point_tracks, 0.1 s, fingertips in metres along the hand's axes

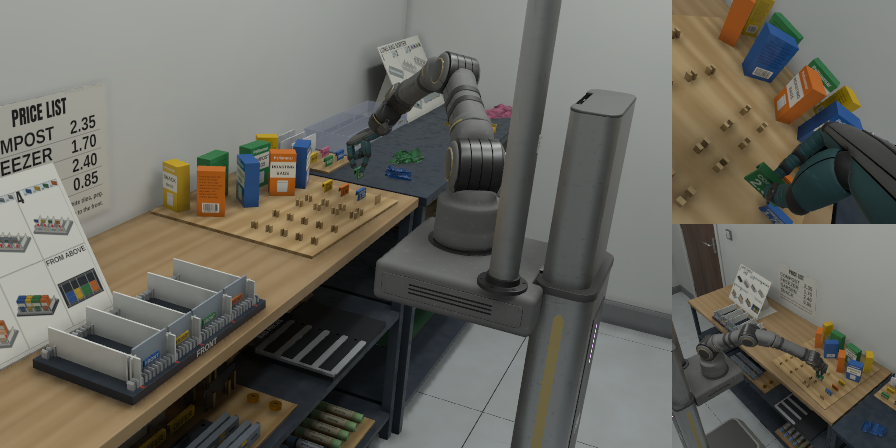R 59 -145 2145, -1 96 29, -89 -14 44, 0, tips 13 30 104, 13 47 105, 5 37 53. Base. Camera 757, 6 -93 -36
0: (358.3, 121.6, 2.110)
1: (361.0, 167.8, 2.141)
2: (354.1, 166.9, 2.150)
3 thumb: (0.013, 0.030, 0.104)
4 index: (0.013, 0.047, 0.105)
5 middle: (0.005, 0.037, 0.053)
base: (0.000, 0.000, 0.000)

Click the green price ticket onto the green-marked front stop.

0: (339.6, 112.3, 2.078)
1: (344.7, 159.6, 2.102)
2: (337.7, 159.3, 2.111)
3 thumb: (0.013, 0.039, 0.102)
4 index: (0.015, 0.039, 0.102)
